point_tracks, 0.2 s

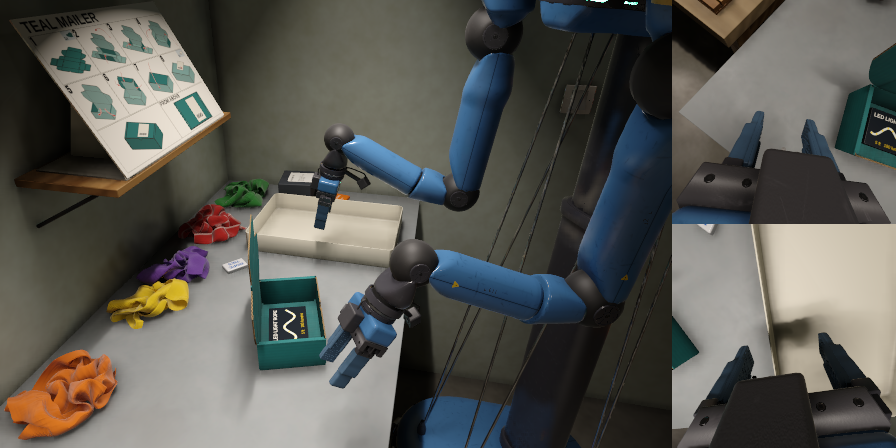R -35 -23 1282, -19 83 52, 15 -50 85, 85. L -2 239 796, -55 80 25, -29 -46 84, 50. Base. Camera 1548, 1 -87 -48
0: (330.5, 175.1, 1.219)
1: (318.6, 224.3, 1.237)
2: (325.4, 205.5, 1.326)
10: (374.9, 311.8, 0.767)
11: (327.8, 351.2, 0.826)
12: (340.1, 381.2, 0.767)
base: (0.000, 0.000, 0.000)

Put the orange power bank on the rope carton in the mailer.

0: (333.9, 166.8, 1.263)
1: (317.7, 212.3, 1.287)
2: (335.2, 198.4, 1.367)
10: (374.9, 311.8, 0.767)
11: (327.9, 351.2, 0.826)
12: (340.1, 381.2, 0.767)
